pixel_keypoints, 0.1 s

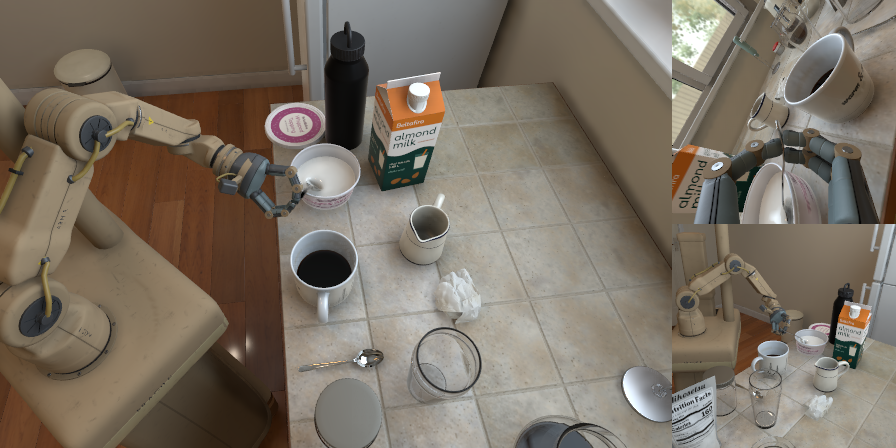R -65 -36 705, 87 50 2, -47 79 39, 0, tips 0 -7 108, 10 4 108, -10 4 109. Camera 680, 1 -54 -84

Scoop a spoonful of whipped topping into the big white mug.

R404425521465467525461480528t500516486i500488492m500486490
